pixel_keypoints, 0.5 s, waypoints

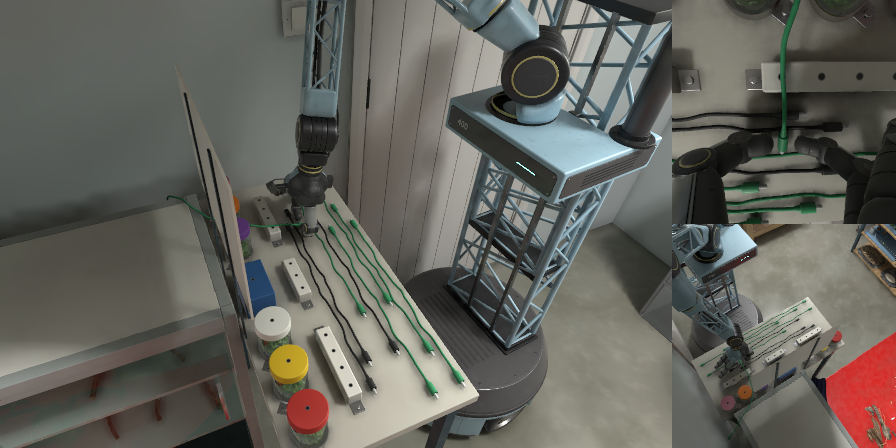R -93 1 1215, -18 73 66, -34 -67 66, 24, tips 0 -24 158, 30 125 157, 0 23 160, -30 122 159. Camera 1678, 1 -74 -67

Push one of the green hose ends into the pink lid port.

R470447501465506504461493498t500505500i500500500m500495500r500502498
